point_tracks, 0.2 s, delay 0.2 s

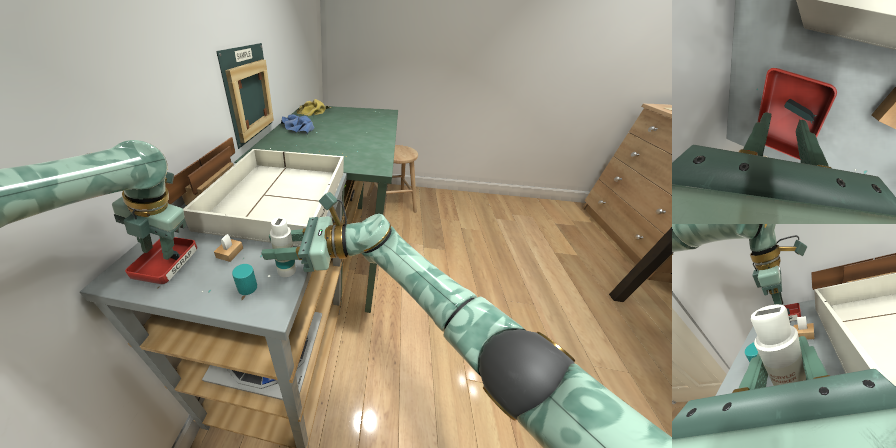R -129 45 558, -98 9 20, 11 -61 79, 39. L -384 55 590, -26 74 62, 95 31 3, 36. Base. Camera 443, 0 -80 -60
0: (328.7, 240.6, 0.534)
1: (267.1, 255.1, 0.535)
2: (275.5, 235.6, 0.581)
10: (147.6, 204.8, 0.516)
11: (169.0, 252.4, 0.591)
12: (143.9, 244.4, 0.589)
base: (0.000, 0.000, 0.000)

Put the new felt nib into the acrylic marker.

0: (328.7, 240.6, 0.533)
1: (268.3, 252.3, 0.540)
2: (274.5, 237.8, 0.575)
10: (148.3, 195.9, 0.507)
11: (171.0, 245.5, 0.581)
12: (145.9, 237.4, 0.581)
